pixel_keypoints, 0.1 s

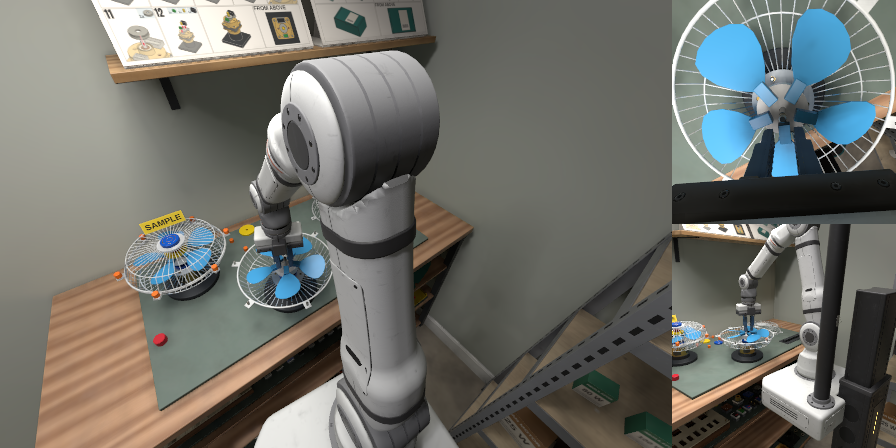R -138 102 686, 0 74 67, 98 -12 14, 21. Base. Camera 707, 0 -74 -67

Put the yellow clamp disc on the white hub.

R437481535429533531459529532 B500500500
